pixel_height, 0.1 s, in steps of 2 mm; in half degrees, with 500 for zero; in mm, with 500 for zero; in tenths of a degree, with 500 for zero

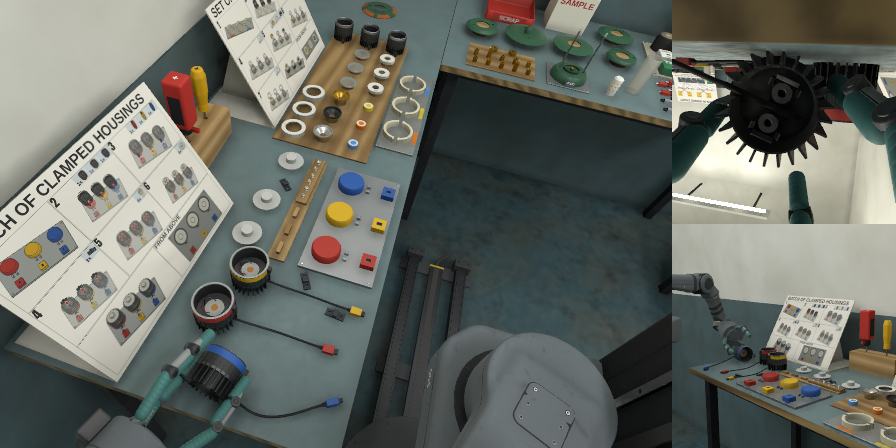R -118 663 249, 47 20 86, -69 70 21, 93. Base. Camera 1521, 8 78 62, 99 -10 0

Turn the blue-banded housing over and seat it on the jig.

R214361429507498497500 B500500500
